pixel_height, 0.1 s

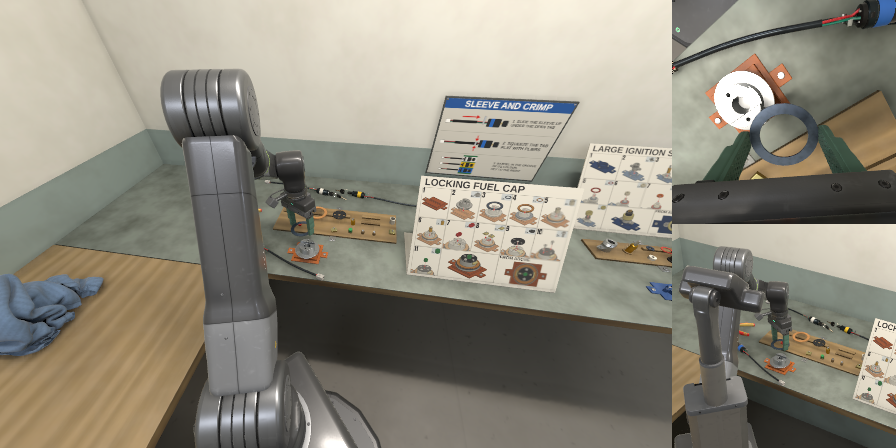R -115 573 629, 4 100 -3, -78 5 63, 74. Camera 643, 0 67 75, 100 0 0

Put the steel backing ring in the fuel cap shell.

R303233070499500498491
